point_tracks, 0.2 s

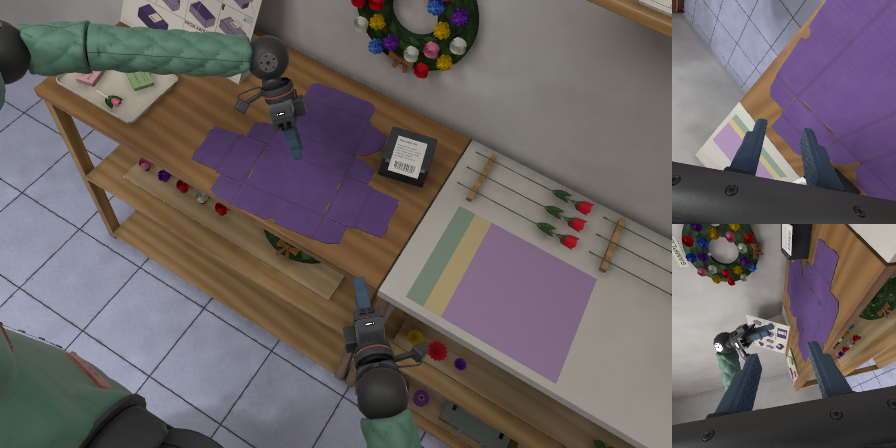R 46 131 1081, -14 -71 69, 7 68 73, 51. L -86 -165 1270, 26 83 50, -2 -51 86, 37. Base. Camera 1987, 10 -51 -85
0: (371.1, 347.4, 0.999)
1: (358.5, 281.1, 1.056)
2: (360.0, 303.5, 1.107)
10: (279.6, 97.8, 1.211)
11: (296.8, 143.5, 1.295)
12: (295.7, 153.8, 1.246)
base: (0.000, 0.000, 0.000)

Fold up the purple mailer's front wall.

0: (350.1, 334.9, 1.031)
1: (338.9, 270.9, 1.085)
2: (340.0, 290.8, 1.134)
10: (275.2, 101.3, 1.232)
11: (292.4, 148.1, 1.308)
12: (294.5, 155.2, 1.262)
